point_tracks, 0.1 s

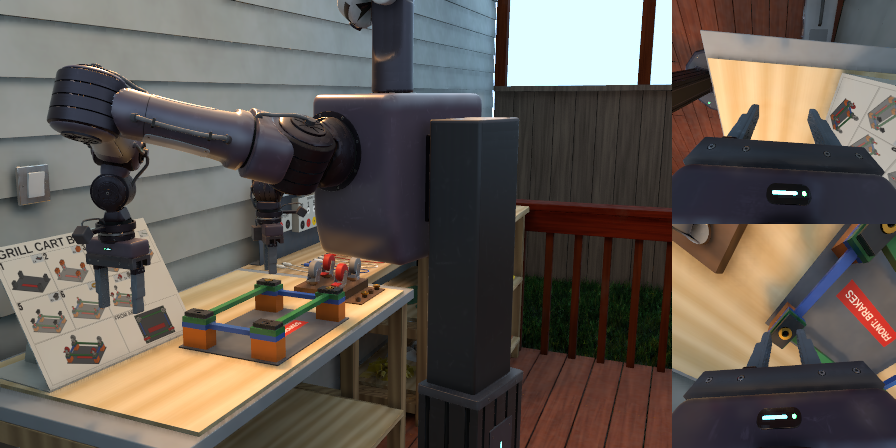R -171 114 1845, 1 98 18, 32 16 -93, 36. L -392 145 1286, 1 98 18, -89 -7 44, 70. Base. Camera 564, 0 -98 -18
0: (268.3, 221.3, 1.824)
1: (267.0, 264.2, 1.871)
2: (272.1, 268.8, 1.819)
10: (115.8, 238.1, 1.265)
11: (101.5, 299.6, 1.306)
12: (139.2, 305.6, 1.266)
base: (0.000, 0.000, 0.000)

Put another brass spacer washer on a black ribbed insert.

0: (282.8, 214.6, 1.844)
1: (281.7, 257.1, 1.892)
2: (286.4, 261.6, 1.839)
10: (115.9, 238.0, 1.264)
11: (101.5, 299.5, 1.306)
12: (139.3, 305.6, 1.266)
